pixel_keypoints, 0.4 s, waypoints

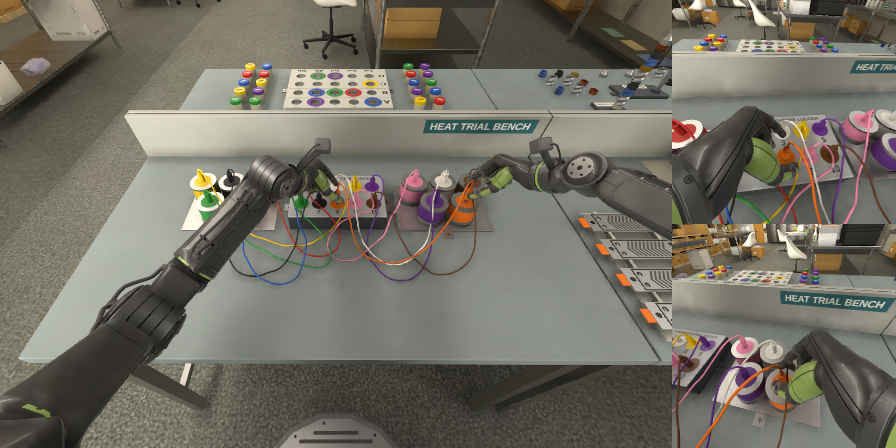R 316 -84 699, -60 45 66, 10 -78 62, 12, tips 14 26 124, 15 62 126, 6 44 64, -10 42 57, -22 42 52. L 1 -80 713, 62 43 66, 18 74 -65, 29, tips 15 -17 124, 15 -77 125, 7 -44 72, -10 -40 65, -22 -39 57. Base. Head 0 50. Camera 591, 0 -64 -77

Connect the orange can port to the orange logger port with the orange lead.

R675399478625455477622437484t500499500i500506500m500500508r500498506l501496506 L479403478515459476511436484t500501500i500500500m499500502r500500501l501500502 B500500500
